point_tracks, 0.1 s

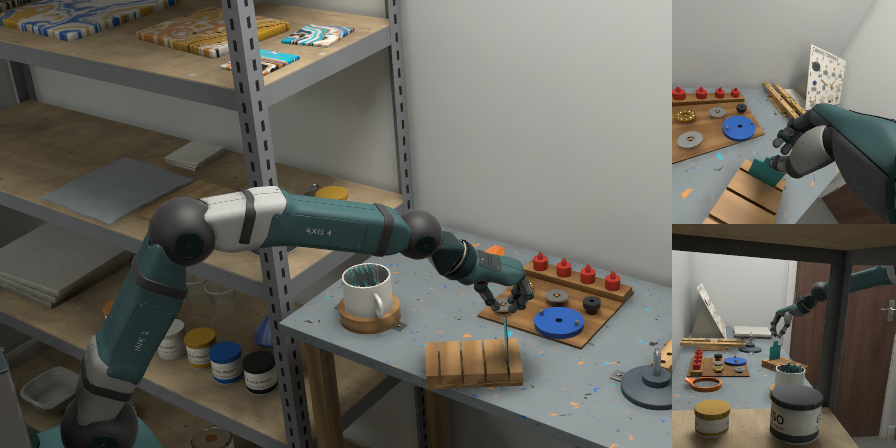R 277 131 1734, 20 68 71, 98 -12 -16, 12, tips 15 33 124, 24 60 125, 6 60 125. Base. Camera 1074, -10 -88 -46
0: (496.4, 254.8, 1.649)
1: (493.6, 303.5, 1.737)
2: (512.8, 301.4, 1.732)
3: (0.015, 0.033, 0.124)
4: (0.024, 0.060, 0.125)
5: (0.006, 0.060, 0.125)
base: (0.000, 0.000, 0.000)

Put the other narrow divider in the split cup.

0: (496.4, 258.2, 1.652)
1: (493.6, 306.6, 1.740)
2: (513.0, 304.5, 1.735)
3: (0.015, 0.034, 0.124)
